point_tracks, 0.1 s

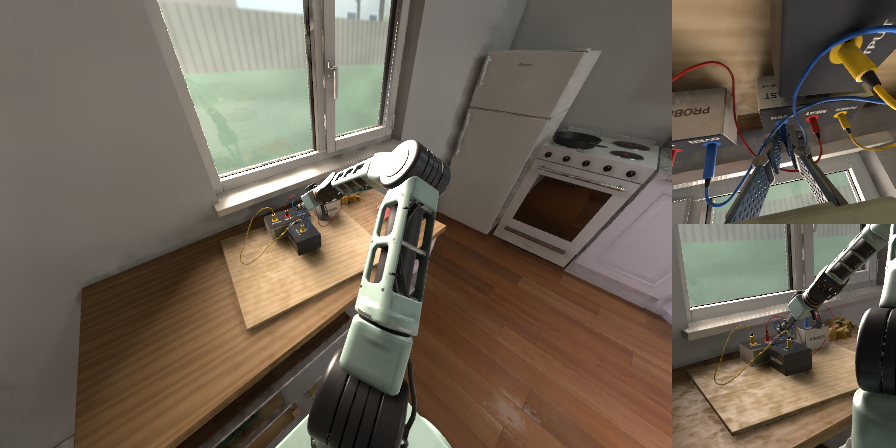R -149 -72 953, -53 17 83, -70 45 -54, 12. Base. Camera 640, 0 -79 -62
0: (312.5, 198.5, 0.853)
1: (302.8, 204.5, 0.961)
2: (297.0, 207.5, 0.944)
base: (0.000, 0.000, 0.000)

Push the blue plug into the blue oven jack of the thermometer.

0: (312.6, 201.6, 0.861)
1: (302.0, 208.2, 0.966)
2: (298.4, 210.2, 0.955)
